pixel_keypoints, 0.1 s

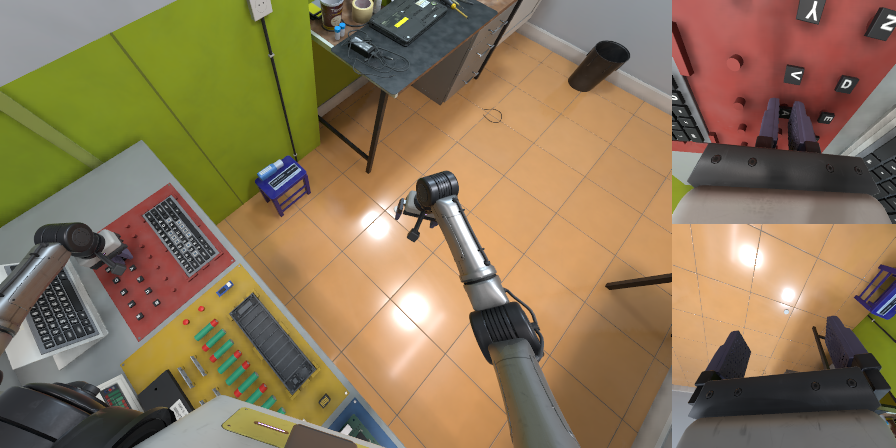R 239 -21 774, 0 36 93, -97 -24 9, 94. L -636 96 767, 0 36 93, -72 65 -25, 15. Camera 772, 0 -36 -93

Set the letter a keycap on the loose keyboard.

R591461500 L248527486280549489289540486
